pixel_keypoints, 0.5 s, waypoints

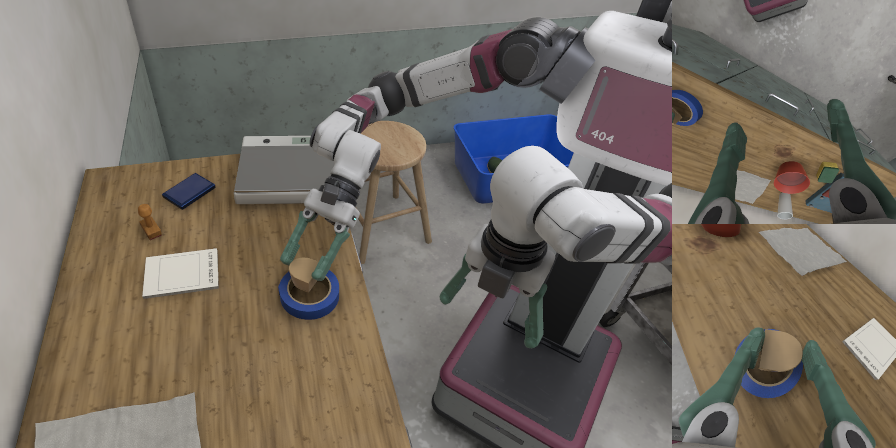R -53 67 904, -45 89 -9, -84 -38 38, 48. L 196 113 681, 0 72 70, 82 40 -41, 100. Camera 756, 0 -72 -70

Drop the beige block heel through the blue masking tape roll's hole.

R499473510482577512455555508 L674535500
